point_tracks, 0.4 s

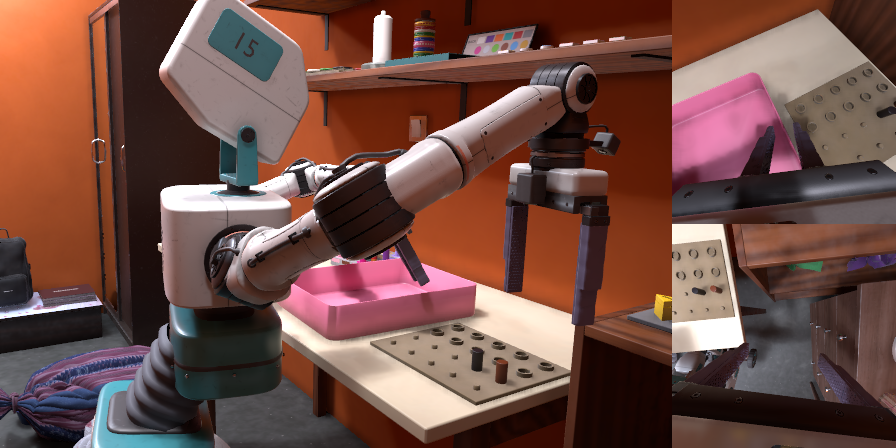R 266 94 749, -2 98 17, 30 17 -94, 128. L 190 120 1335, 49 84 22, 18 15 -97, 35. Base. Camera 463, 2 -98 -17
0: (552.2, 203.1, 0.728)
1: (510.5, 281.2, 0.818)
2: (585.1, 314.9, 0.679)
10: (393.9, 231.3, 1.308)
11: (422.5, 278.7, 1.308)
12: (414.8, 273.0, 1.361)
base: (0.000, 0.000, 0.000)

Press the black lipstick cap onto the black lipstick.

0: (552.3, 203.1, 0.728)
1: (510.6, 281.2, 0.818)
2: (585.1, 315.1, 0.679)
10: (409.4, 243.9, 1.221)
11: (441.1, 294.8, 1.213)
12: (435.1, 287.9, 1.267)
